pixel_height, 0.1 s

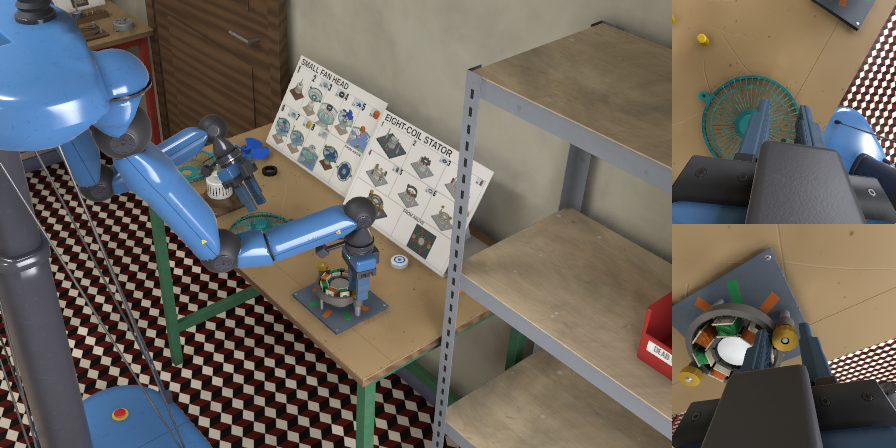R 53 1321 1610, 0 100 1, 37 1 -93, 33. L -211 1267 1903, 47 84 -28, -52 0 -86, 30. Base. Camera 1403, 0 57 82, 100 0 0

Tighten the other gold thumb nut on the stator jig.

R357289082499447500500 L255202136 B500500500
